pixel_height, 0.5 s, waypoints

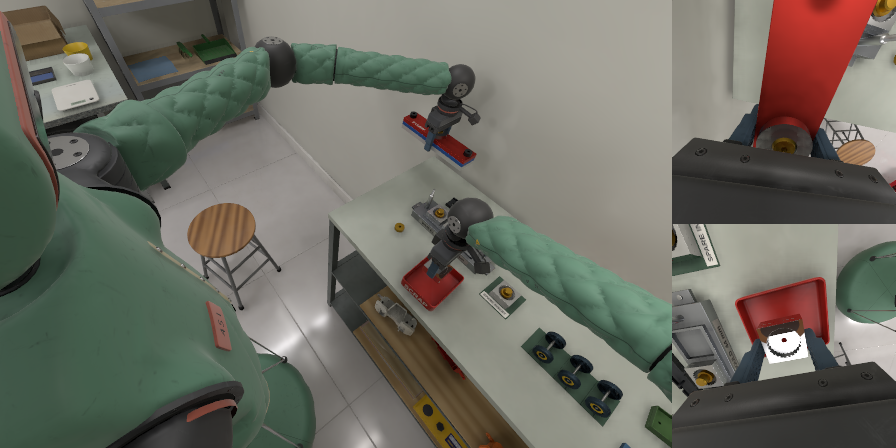R 298 699 381, 0 100 0, -77 0 -63, 56. L 349 631 803, 0 100 0, -81 0 -59, 58. Base. Camera 788, 3 81 59, 100 -3 0

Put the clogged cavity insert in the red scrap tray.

R436270074500500500487 L434141163500500500486 B500500500
